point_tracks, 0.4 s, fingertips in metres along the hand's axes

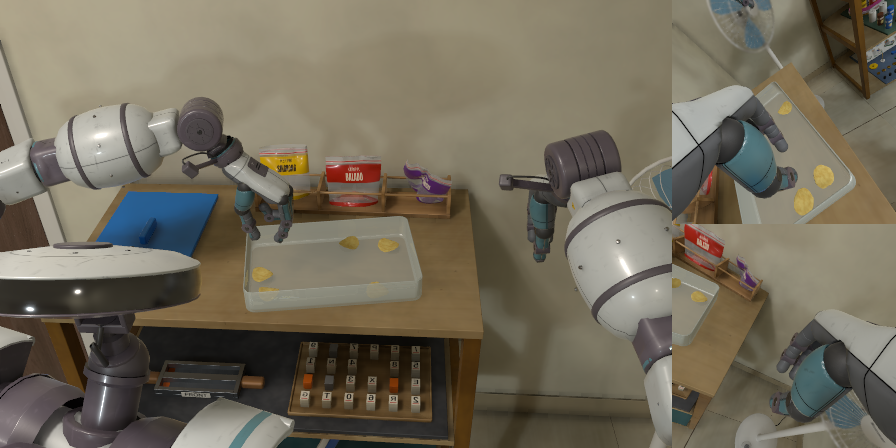R 347 31 1180, 3 82 58, 18 -57 80, 31, tips 22 32 153, 30 84 155, 6 83 154. L -136 18 1361, -2 81 59, -100 -7 6, 13, tips 21 -35 153, 23 -82 155, 9 -54 93. Camera 947, -4 -82 -58
0: (548.7, 181.1, 1.111)
1: (539.4, 250.0, 1.160)
2: (537.8, 232.4, 1.200)
3 thumb: (0.022, 0.032, 0.153)
4 index: (0.030, 0.084, 0.155)
5 middle: (0.006, 0.083, 0.154)
10: (263.5, 180.5, 1.290)
11: (257.8, 231.4, 1.362)
12: (274.2, 232.6, 1.360)
13 thumb: (0.021, -0.035, 0.153)
14 index: (0.023, -0.082, 0.155)
15 middle: (0.009, -0.054, 0.093)

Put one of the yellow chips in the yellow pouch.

0: (548.5, 181.0, 1.110)
1: (539.2, 249.9, 1.159)
2: (537.6, 232.3, 1.200)
3 thumb: (0.022, 0.033, 0.153)
10: (263.7, 219.8, 1.323)
11: (257.6, 267.3, 1.395)
12: (273.4, 269.5, 1.391)
